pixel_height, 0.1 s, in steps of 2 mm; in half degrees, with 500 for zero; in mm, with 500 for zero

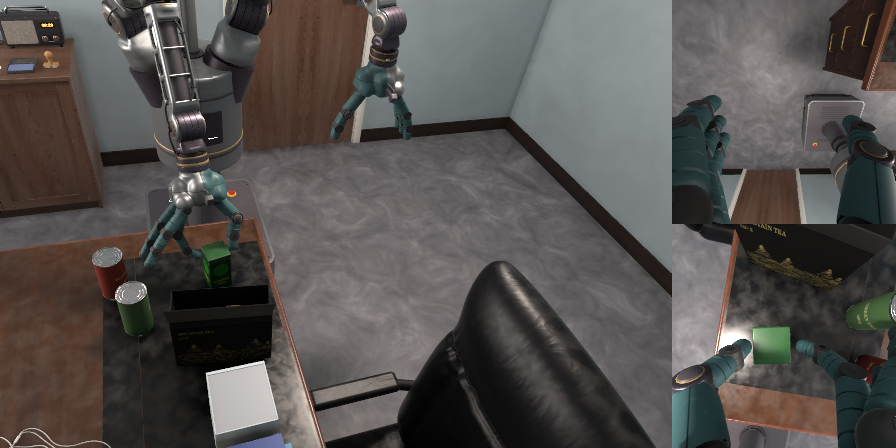R -261 1069 1054, 15 92 -35, -88 -4 -48, 78, tips 0 -72 232, 37 164 206, 0 34 234, -37 164 206. L 200 881 1457, -1 100 0, -95 -1 -30, 202, tips 0 120 232, 37 -117 235, 0 -117 235, -37 -117 235. Camera 1975, 7 66 74, 100 -10 0

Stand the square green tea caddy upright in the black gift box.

R207250448500500500501t500499500m500500500r500500500 L370128547500500500500i500500500m500500500r500500500
